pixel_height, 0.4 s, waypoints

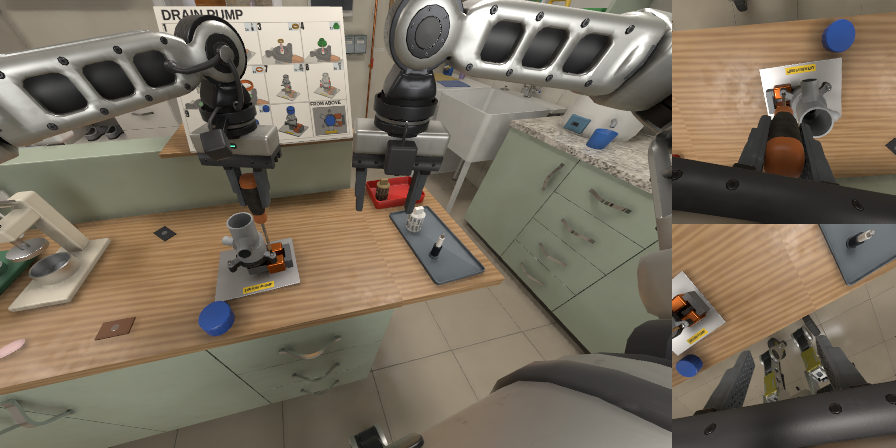R 77 223 279, -1 100 0, 100 1 -8, 68. L -145 244 319, -1 100 -3, -100 0 9, 29. Base. Head -20 44. Camera 474, 0 69 72, 100 0 0

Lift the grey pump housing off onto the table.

R383202251 L254198227500388500471 B500500500 E501500
